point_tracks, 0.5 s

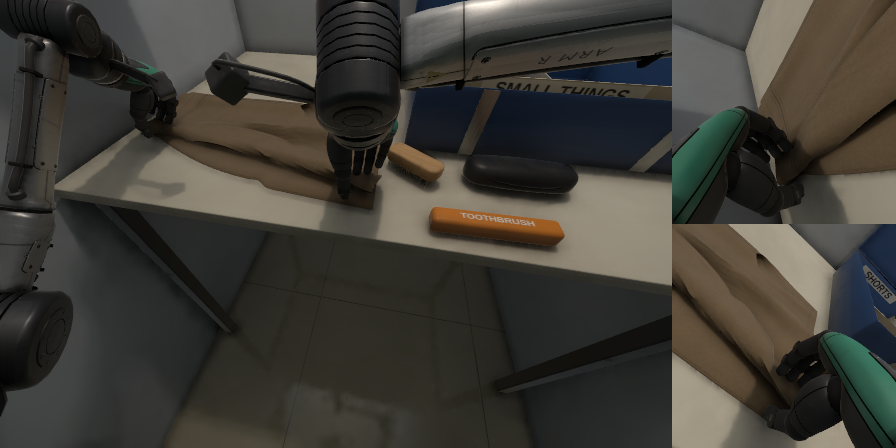R 17 -67 368, 1 59 80, 18 -79 58, 36, tips 15 21 124, 21 72 125, 4 73 125, -12 73 121, -27 75 109. L -344 -193 480, -40 48 78, -21 78 -59, 37, tips 15 -21 124, 21 -73 126, 4 -73 125, -12 -73 121, -28 -75 109. Base. Head 0 22. Camera 265, 0 -65 -76
0: (350.3, 96.1, 0.272)
1: (343.8, 191.3, 0.352)
2: (349.4, 165.1, 0.385)
3: (0.015, 0.021, 0.124)
4: (0.021, 0.072, 0.125)
5: (0.004, 0.073, 0.125)
6: (-0.012, 0.073, 0.121)
7: (-0.027, 0.075, 0.109)
10: (143.8, 60.7, 0.386)
11: (146.1, 130.7, 0.463)
12: (165.2, 114.8, 0.496)
13: (0.015, -0.021, 0.124)
14: (0.021, -0.073, 0.126)
15: (0.004, -0.073, 0.125)
16: (-0.012, -0.073, 0.121)
17: (-0.028, -0.075, 0.109)
base: (0.000, 0.000, 0.000)
head: (0.001, 0.386)

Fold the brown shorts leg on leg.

0: (347.8, 104.7, 0.257)
1: (341.6, 202.2, 0.337)
2: (347.7, 173.9, 0.370)
4: (0.021, 0.073, 0.125)
5: (0.004, 0.073, 0.126)
6: (-0.013, 0.072, 0.122)
10: (134.1, 64.8, 0.371)
11: (138.2, 136.6, 0.448)
12: (158.1, 119.7, 0.482)
13: (0.015, -0.020, 0.124)
14: (0.021, -0.073, 0.125)
17: (-0.027, -0.075, 0.109)
